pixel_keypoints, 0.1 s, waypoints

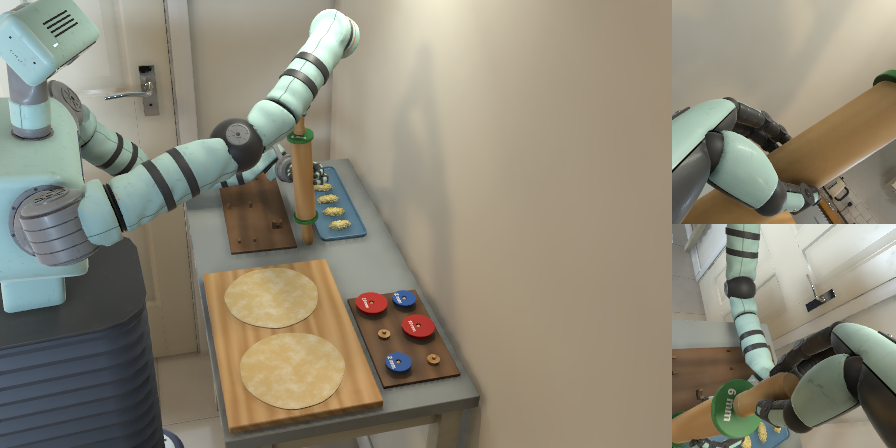R -78 -233 1467, 4 79 61, -77 -37 53, 20, tips 13 23 104, 18 55 105, 4 56 105. L -69 -101 1578, -11 32 -94, -99 -2 10, 39, tips 15 -13 105, 18 -64 105, 3 -64 106. Base. Camera 979, 3 -83 -56

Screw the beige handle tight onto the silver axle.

R456243500465329503456323498t501516495i499490497m500493498 L475410501457430501478430502t501475494i499514497m500509497 B500499500
